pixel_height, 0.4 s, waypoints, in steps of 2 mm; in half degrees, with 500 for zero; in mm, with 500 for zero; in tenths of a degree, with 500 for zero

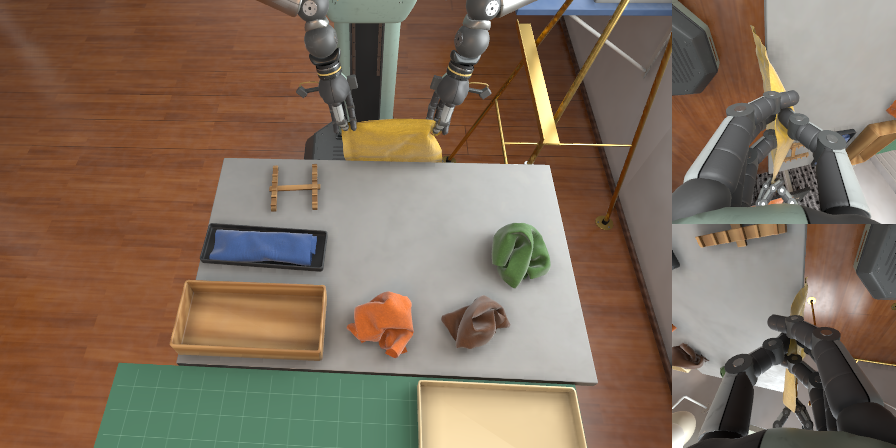R -11 951 917, 21 94 -26, 4 25 97, 0, tips 0 2 142, 23 -7 143, 0 14 150, -23 -8 143. L 228 954 907, -24 94 -24, -5 -26 -96, 0, tips 0 3 144, 23 6 143, 0 -11 150, -23 5 144. Base. Camera 1870, -3 84 54, 100 4 0

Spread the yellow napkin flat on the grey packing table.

R343144447499500500500t500510494i500500500m500481493r500499499 L436145446499500500500t500485492i500499500m500519492r500503499 B501500500
